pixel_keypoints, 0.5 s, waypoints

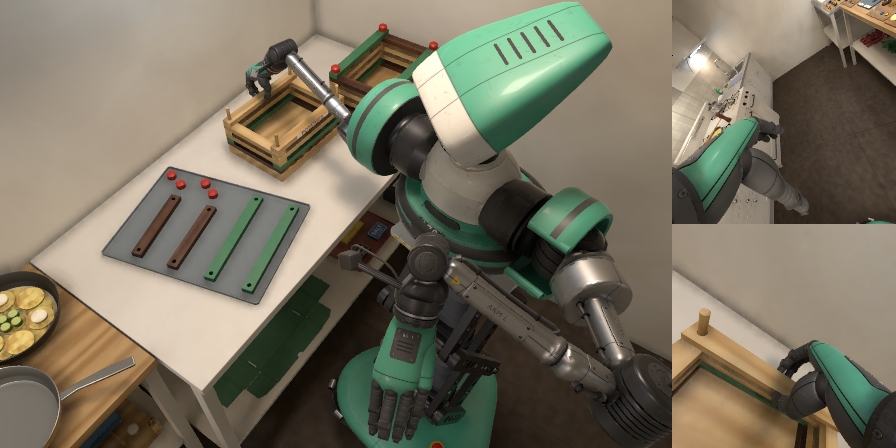R -229 -391 1770, 3 63 78, -78 -48 41, 25, tips 15 27 124, 24 67 126, 6 67 125, -10 43 56, -20 37 57. L 76 239 828, 4 64 77, 33 -73 59, 96, tips 15 12 123, 21 -106 124, 4 -106 125, -13 -107 122, -28 -104 102. Base. Camera 1244, -3 -63 -77

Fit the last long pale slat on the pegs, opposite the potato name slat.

R419259500431313499419303501t500497500i500503500m500503500r499499500l500500500 L555688500 B500500500
